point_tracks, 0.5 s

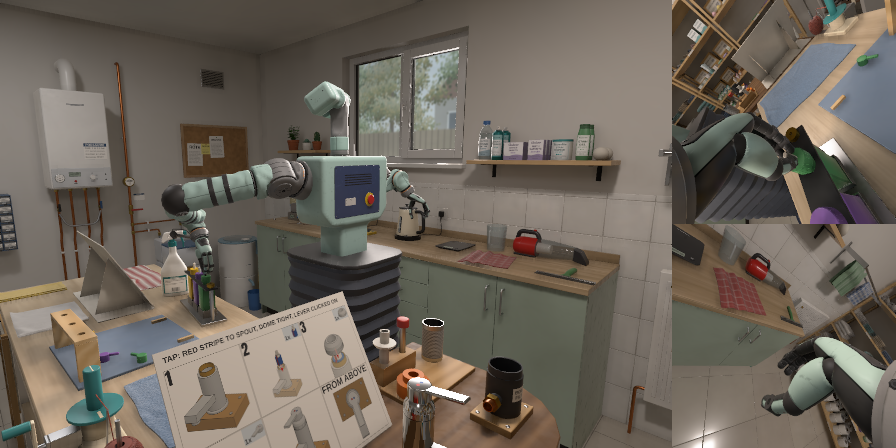R 380 -34 1840, 1 99 17, 100 -1 -1, 40, tips 12 13 104, 18 66 105, 3 66 105. L -461 165 1396, 0 99 16, -69 -12 72, 3, tips 13 -33 103, 17 -49 104, 3 -49 104. Base. Camera 571, -1 -99 -17
0: (417.7, 189.7, 1.820)
1: (410.6, 215.7, 1.840)
2: (423.6, 215.6, 1.840)
3: (0.012, 0.013, 0.104)
4: (0.018, 0.066, 0.105)
5: (0.003, 0.066, 0.105)
10: (201.9, 236.3, 1.377)
11: (202.3, 269.2, 1.405)
12: (205.3, 270.5, 1.388)
13: (0.013, -0.033, 0.103)
14: (0.017, -0.049, 0.104)
15: (0.003, -0.049, 0.104)
base: (0.000, 0.000, 0.000)

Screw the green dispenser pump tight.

0: (418.1, 189.8, 1.819)
1: (410.8, 215.7, 1.839)
2: (423.9, 215.6, 1.838)
10: (202.6, 236.1, 1.375)
11: (199.6, 270.2, 1.389)
12: (209.7, 269.2, 1.401)
13: (0.013, -0.025, 0.105)
14: (0.018, -0.053, 0.105)
15: (0.003, -0.053, 0.105)
